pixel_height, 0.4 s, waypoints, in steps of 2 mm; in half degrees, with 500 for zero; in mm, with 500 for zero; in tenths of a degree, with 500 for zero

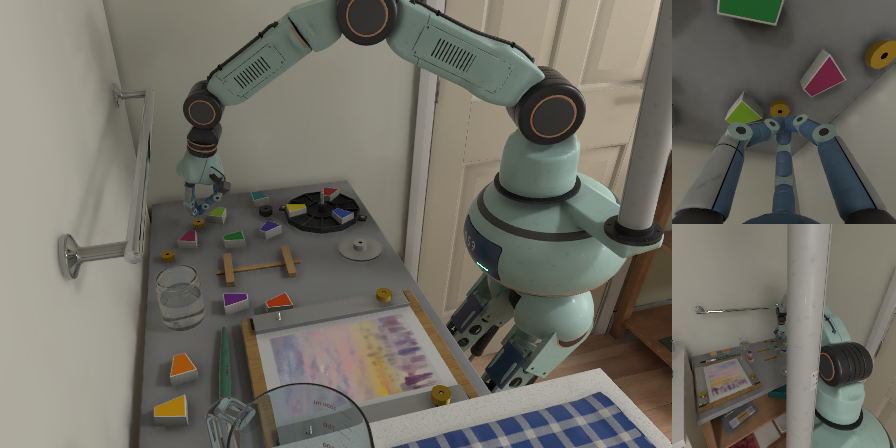R -305 553 985, -22 97 10, -95 -20 -24, 0, tips 0 -5 145, 4 3 146, -5 3 146. Base. Camera 1425, 0 51 86, 100 0 0

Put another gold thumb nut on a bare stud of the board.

R195203442492516492542t500476501i521512501m480513500 B500500500
